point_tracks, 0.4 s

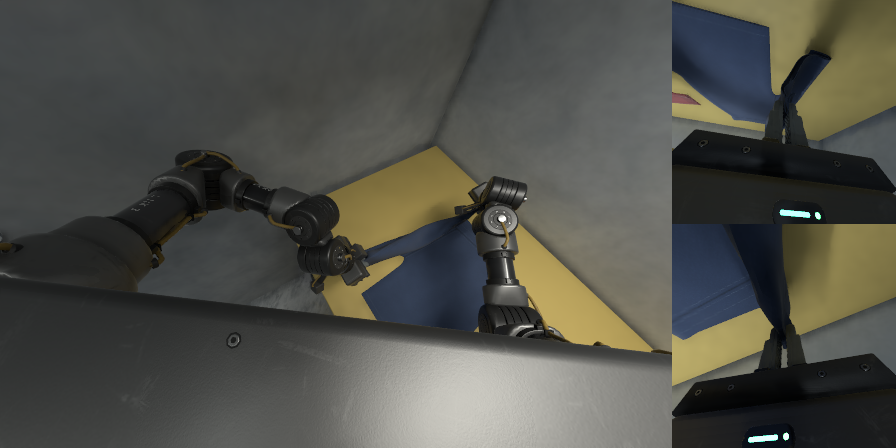R 461 -48 779, 29 12 95, -46 -86 24, 9. L 71 104 649, 47 20 86, -47 -77 43, 6. Base. Camera 1563, 0 -49 -87
0: (490.2, 200.4, 0.664)
1: (480.8, 211.9, 0.775)
2: (475.5, 204.4, 0.782)
10: (341.3, 258.5, 0.546)
11: (358.8, 257.7, 0.655)
12: (363.7, 265.7, 0.644)
base: (0.000, 0.000, 0.000)

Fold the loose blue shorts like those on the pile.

0: (481.0, 189.3, 0.683)
1: (472.4, 201.3, 0.795)
2: (467.7, 195.0, 0.801)
10: (337.7, 248.3, 0.559)
11: (354.9, 248.5, 0.668)
12: (360.2, 256.4, 0.657)
base: (-0.022, 0.000, -0.037)
